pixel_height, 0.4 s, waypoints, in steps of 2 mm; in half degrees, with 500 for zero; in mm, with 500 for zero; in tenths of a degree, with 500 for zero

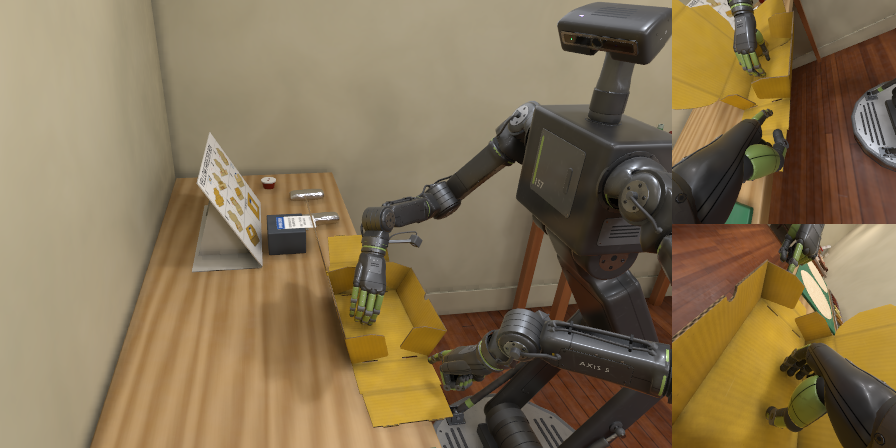R 92 747 967, -21 98 -3, 3 -2 -100, 56, tips 15 11 124, 21 82 126, 4 82 125, -12 84 121, -27 85 109. L 266 726 684, 8 99 -11, 64 -13 -75, 0, tips 32 -81 91, 27 -143 97, 5 -40 64, -10 -38 58, -21 -37 54. Base. Camera 1565, 1 47 88, 100 -2 0

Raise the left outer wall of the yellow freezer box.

R367313404503501499505t500499501i501505500m500500500r500500500l500500500 L486418402522491519500t501500500i500499499m500500500r500501501l500500500 B500500500
